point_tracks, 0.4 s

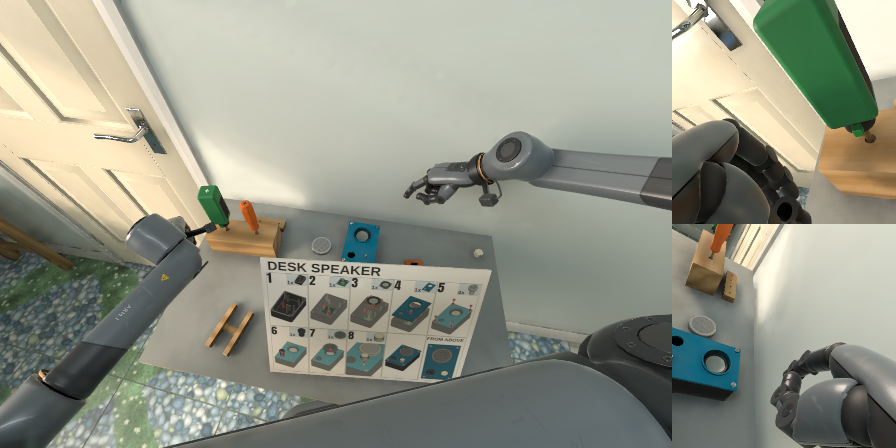R 233 -49 696, 0 58 81, -78 -51 37, 0, tips 35 78 94, 29 110 121, 6 40 64, -13 37 60. L -367 59 730, 0 58 81, 55 68 -48, 17, tips 16 -29 124, 25 -62 125, 6 -62 124, -13 -42 57. Base. Head -11 54. Camera 733, 0 -58 -81
0: (447.2, 165.9, 0.599)
1: (435.4, 204.8, 0.693)
2: (427.9, 200.8, 0.700)
3: (0.035, 0.078, 0.094)
4: (0.029, 0.110, 0.121)
5: (0.006, 0.040, 0.064)
6: (-0.013, 0.037, 0.060)
10: (167.6, 218.1, 0.632)
11: (192.3, 251.5, 0.721)
12: (187.9, 241.0, 0.739)
13: (0.016, -0.029, 0.124)
14: (0.025, -0.062, 0.125)
15: (0.006, -0.062, 0.124)
16: (-0.013, -0.042, 0.057)
base: (0.000, 0.000, 0.000)
head: (-0.200, 0.948)

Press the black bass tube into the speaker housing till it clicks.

0: (447.2, 165.8, 0.599)
1: (435.4, 204.7, 0.693)
2: (427.9, 200.7, 0.700)
4: (0.029, 0.109, 0.121)
10: (149.0, 194.3, 0.571)
11: (176.4, 232.4, 0.662)
12: (176.5, 225.1, 0.674)
13: (0.018, -0.045, 0.119)
14: (0.024, -0.052, 0.122)
15: (0.006, -0.056, 0.121)
16: (-0.013, -0.043, 0.056)
head: (-0.198, 0.947)
